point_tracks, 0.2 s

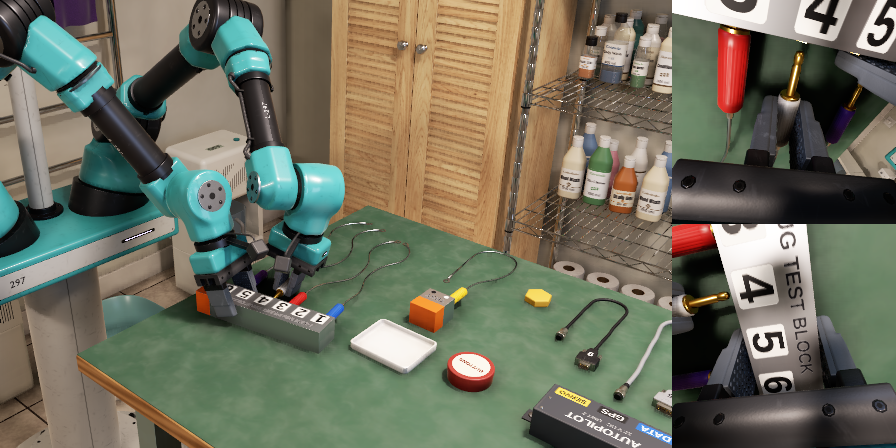R -167 128 1251, 28 92 27, -49 37 -79, 52. L -84 104 1299, -27 85 46, -87 -42 26, 15. Camera 694, 2 -90 -44
0: (212.4, 233.8, 1.219)
1: (247.8, 290.0, 1.279)
2: (222.4, 309.6, 1.222)
10: (303.6, 224.2, 1.245)
11: (278.1, 278.3, 1.304)
12: (295.0, 287.0, 1.295)

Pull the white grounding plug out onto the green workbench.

0: (212.5, 234.2, 1.218)
1: (246.2, 291.9, 1.273)
2: (224.0, 308.6, 1.225)
10: (305.4, 222.4, 1.251)
11: (283.4, 277.9, 1.309)
12: (293.4, 283.1, 1.303)
